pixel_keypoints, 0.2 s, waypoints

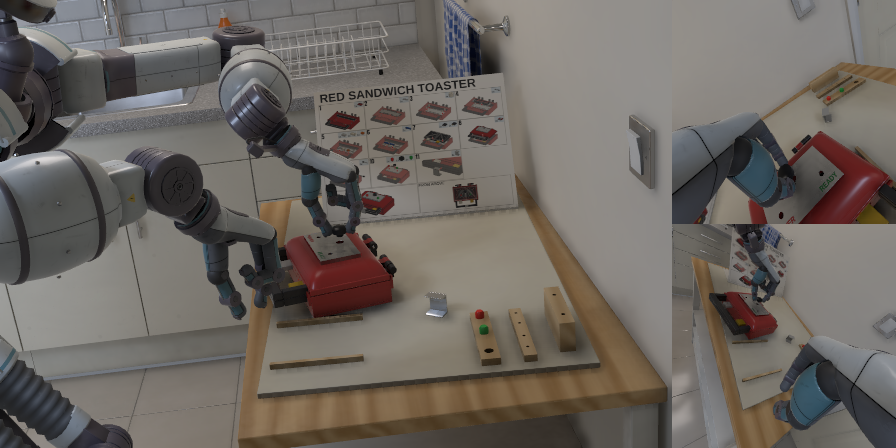R -125 111 1378, 11 93 35, 75 -31 59, 7, tips 22 39 153, 24 78 155, 8 54 93. L 4 2 1753, 15 93 35, -99 14 6, 10, tips 21 -37 153, 23 -79 155, 9 -55 79. Base. Camera 754, -11 -93 -35

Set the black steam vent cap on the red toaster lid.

R401498500404619499421607501t500500500i500500500m500500499 L490412502495506501506504501t501486497i502513497m500500500 B500500500
